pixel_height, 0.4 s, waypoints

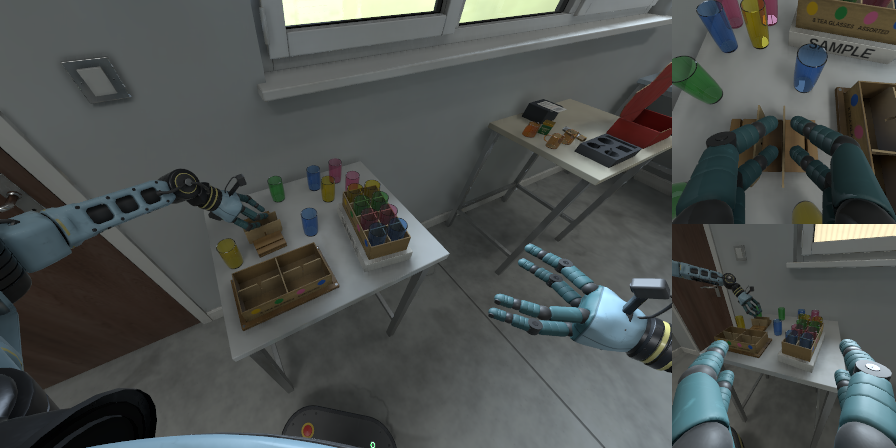R 297 363 195, -69 22 69, 71 2 70, 112, tips 19 -66 131, 19 66 131, -19 66 131, -19 -66 131. L -226 520 487, 54 78 32, 51 0 -86, 12, tips 19 14 131, 19 -14 131, -19 -14 131, -19 14 131. Base. Camera 628, 0 75 66, 100 0 0

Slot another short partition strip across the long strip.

R516280264500500500500 L259219090500497500501t500500500i500499500m500500500r500500500 B500500500
